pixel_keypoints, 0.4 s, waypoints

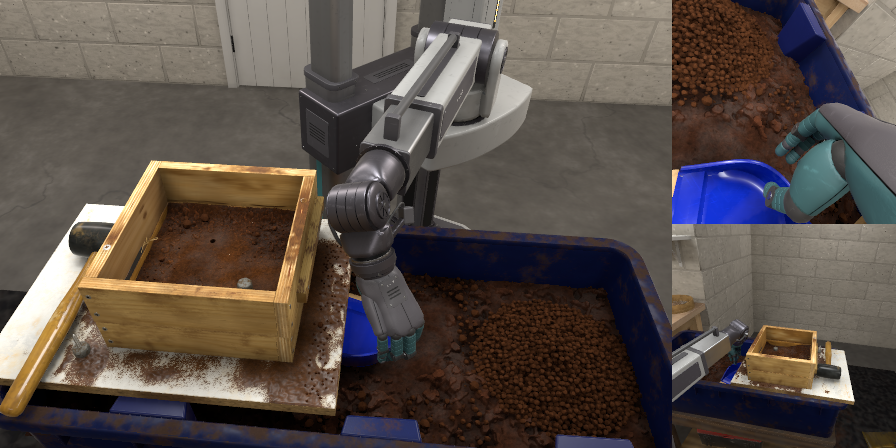R 87 172 861, -9 63 77, 56 67 -48, 32, tips 15 24 122, 21 71 123, 4 71 123, -12 71 120, -27 74 108. Camera 781, -1 -73 -68

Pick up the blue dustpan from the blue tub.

R567619526546662520561693526t500505500i500495500m500494500r500491500l500491500
